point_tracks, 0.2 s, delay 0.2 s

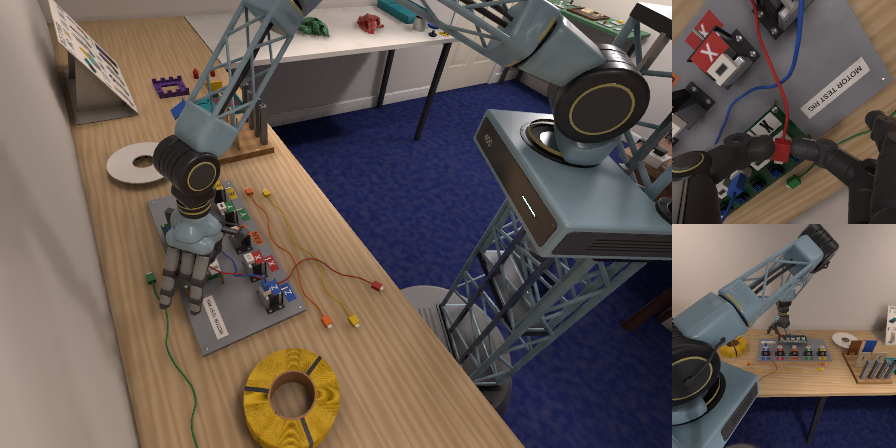R -290 95 816, -13 70 70, -24 66 -71, 14, tips 0 -21 157, 30 99 174, 0 16 160, -30 108 170. Base. Camera 762, 12 -68 -72
0: (198.0, 228.3, 0.732)
1: (208.5, 260.1, 0.828)
2: (200.9, 271.6, 0.803)
3: (0.000, -0.021, 0.157)
4: (0.030, 0.099, 0.174)
5: (0.000, 0.016, 0.160)
6: (-0.030, 0.108, 0.170)
base: (0.000, 0.000, 0.000)

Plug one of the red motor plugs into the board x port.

0: (200.3, 232.4, 0.738)
1: (207.6, 265.1, 0.830)
2: (203.2, 271.8, 0.816)
3: (0.000, -0.020, 0.157)
4: (0.030, 0.107, 0.170)
5: (0.000, 0.013, 0.158)
6: (-0.030, 0.115, 0.165)
